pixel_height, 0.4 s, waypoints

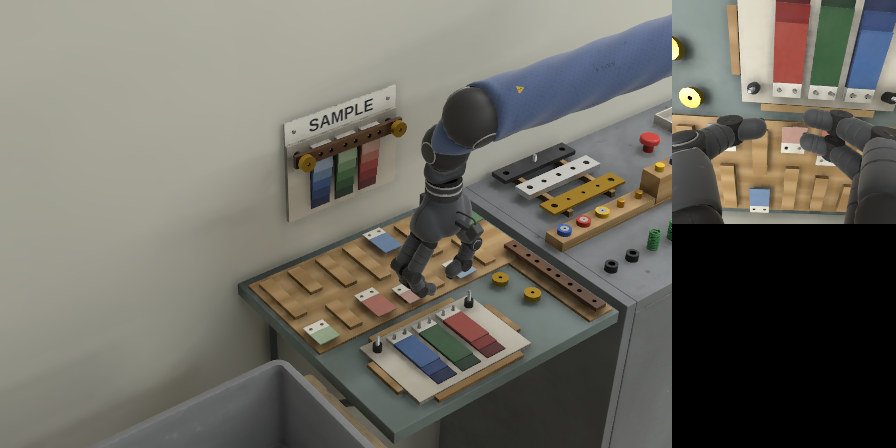R 168 1165 1490, 0 100 -1, -81 -1 -59, 38, tips 0 -31 159, 15 30 160, -15 29 160. Base. Camera 1225, 0 57 82, 100 0 0

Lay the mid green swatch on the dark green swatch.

R453232057501500500499t500500500i500500500m500500500 B500500500
